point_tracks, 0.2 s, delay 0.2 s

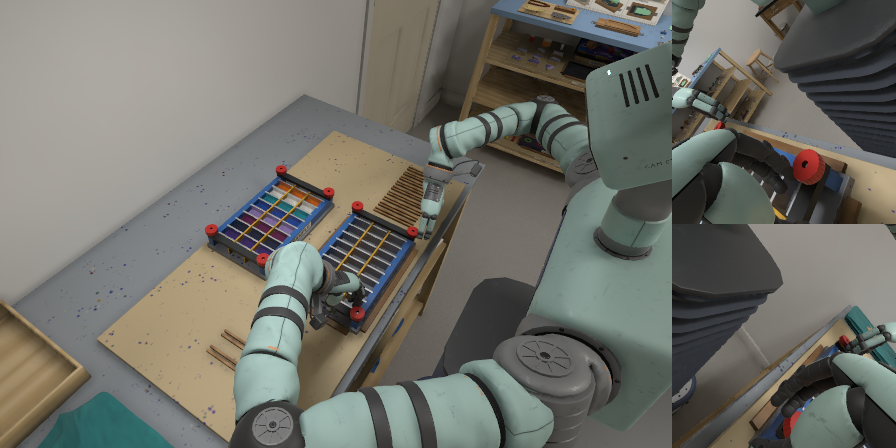R 208 10 969, -5 67 74, -38 67 -64, 30, tips 16 19 104, 20 62 105, 5 62 105. L 14 160 818, -5 67 74, -84 37 -39, 31, tips 9 -18 104, 20 -62 105, 5 -62 105. Base. Camera 784, 5 -68 -73
0: (437.0, 189.2, 0.881)
1: (427.6, 220.0, 0.986)
2: (422.4, 234.7, 0.953)
3: (0.016, 0.019, 0.104)
4: (0.020, 0.062, 0.105)
5: (0.005, 0.062, 0.105)
10: (346.5, 268.6, 0.730)
11: (331.3, 311.0, 0.808)
12: (353.2, 299.3, 0.828)
13: (0.009, -0.018, 0.104)
14: (0.020, -0.062, 0.105)
15: (0.005, -0.062, 0.105)
base: (0.000, 0.000, 0.000)

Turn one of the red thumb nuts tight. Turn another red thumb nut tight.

0: (423.3, 187.8, 0.884)
1: (415.6, 218.4, 0.989)
2: (409.8, 233.6, 0.955)
3: (0.013, 0.017, 0.104)
5: (0.005, 0.061, 0.105)
10: (358.7, 278.0, 0.718)
11: (341.9, 320.2, 0.796)
12: (364.0, 308.0, 0.816)
13: (0.012, -0.018, 0.105)
15: (0.005, -0.061, 0.105)
